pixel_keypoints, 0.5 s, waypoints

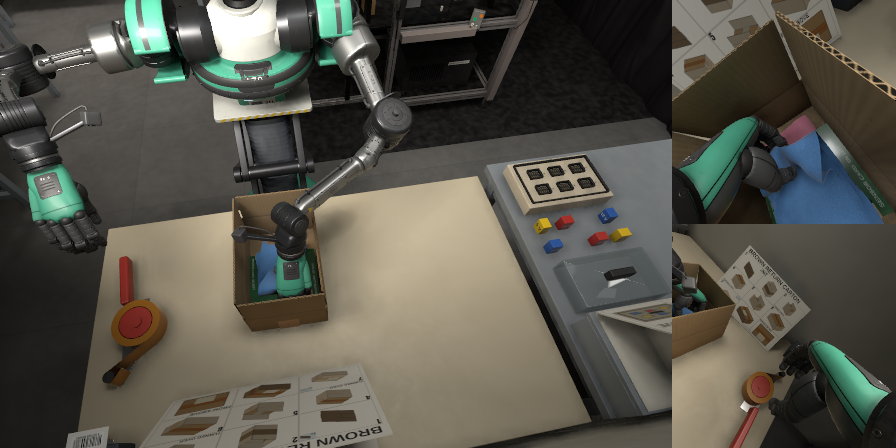R -452 12 708, 3 59 81, 42 73 -54, 45, tips 15 17 125, 21 77 125, 4 77 126, -12 77 121, -28 79 110. L -123 150 901, -14 31 94, -12 -95 29, 19, tips 16 -28 125, 20 -63 125, 4 -63 125, -13 -62 121, -27 -63 109. Base. Camera 1711, 0 -51 -86

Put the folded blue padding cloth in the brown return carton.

R222445500260492498263525502t500500500i500500500m500499500r500500500l500499500 L449576502448574504449608497t500504499i500488499m500488500r500492500l500491500 B500500500
